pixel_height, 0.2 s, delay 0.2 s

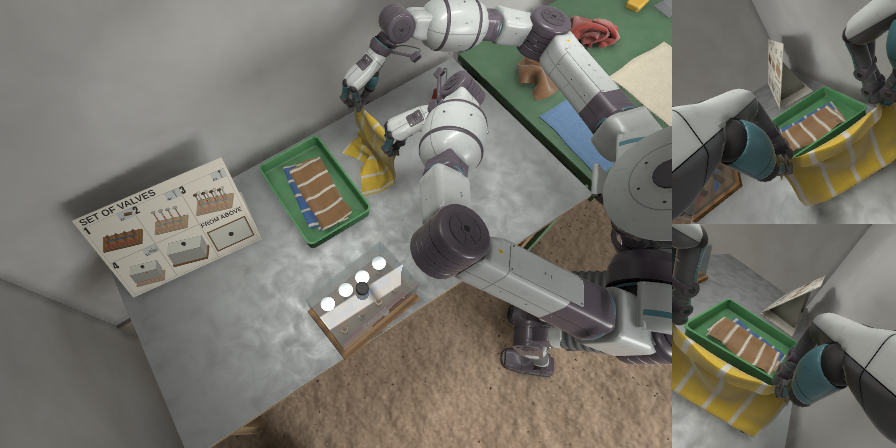R -2 1064 885, -12 99 -9, -82 -15 -55, 0, tips 20 47 154, 30 59 154, 6 61 154. L 96 1063 732, -21 98 4, 91 18 37, 0, tips 20 -47 154, 28 -65 156, 5 -61 154. Base. Camera 1268, -6 91 42, 100 6 0

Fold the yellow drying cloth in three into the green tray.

R350098244498500505501t505533486i499482492m500492496 L386141245501500506501t505465485i501524490m501508496 B500500500
